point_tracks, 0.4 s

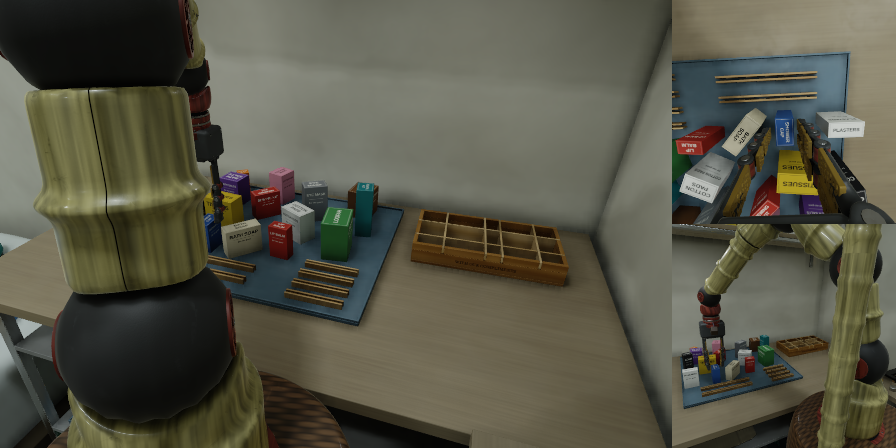R -268 -27 905, -1 87 49, -95 -16 27, 42. Base. Camera 515, 1 -87 -49
0: (197.1, 154.7, 0.846)
1: (218.5, 212.1, 0.896)
2: (192.4, 207.5, 0.913)
base: (0.000, 0.000, 0.000)

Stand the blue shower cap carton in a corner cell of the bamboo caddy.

0: (198.3, 162.9, 0.855)
1: (219.5, 219.2, 0.905)
2: (193.6, 214.6, 0.922)
